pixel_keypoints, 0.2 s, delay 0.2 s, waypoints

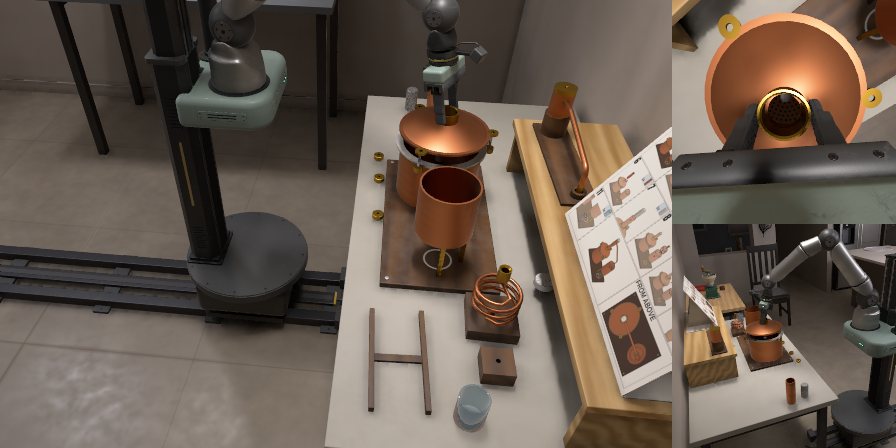R 255 -254 1273, 17 81 55, -58 54 -61, 54. Base. Camera 1596, 1 -75 -67

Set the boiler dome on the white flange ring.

R605261503615328501602346505
